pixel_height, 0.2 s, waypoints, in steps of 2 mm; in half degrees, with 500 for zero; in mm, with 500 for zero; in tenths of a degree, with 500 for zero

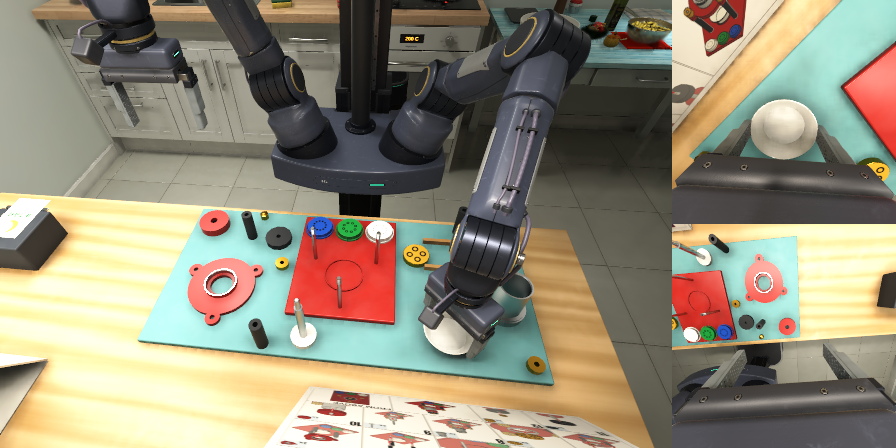R -290 323 543, 0 100 0, -99 0 11, 110. L 182 600 304, 1 100 0, -58 0 81, 90. Base. Camera 1495, -2 73 68, 100 3 0

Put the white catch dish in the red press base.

R165118586 L450323455500502501487 B500500500
